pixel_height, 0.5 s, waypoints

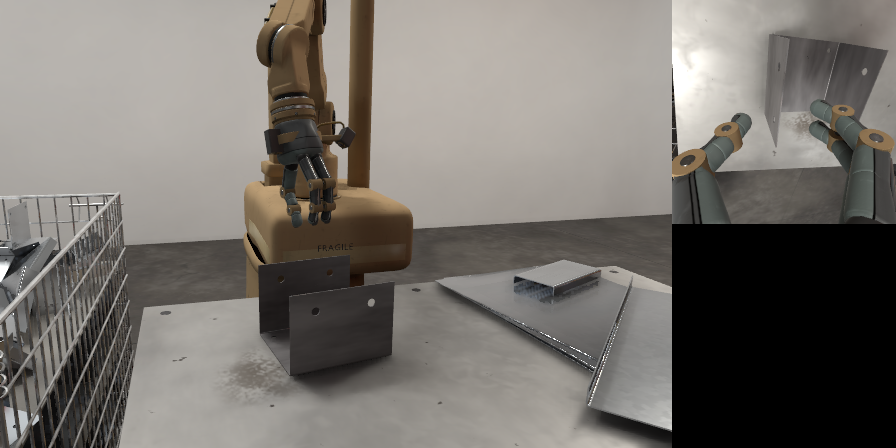R -35 146 687, 16 96 -22, 54 -27 -80, 45, tips 0 -33 122, 10 26 123, -10 26 123. Camera 299, 0 22 97, 100 -1 0

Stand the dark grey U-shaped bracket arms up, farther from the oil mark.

R303225142495519498479t500517497i500489498m500489498
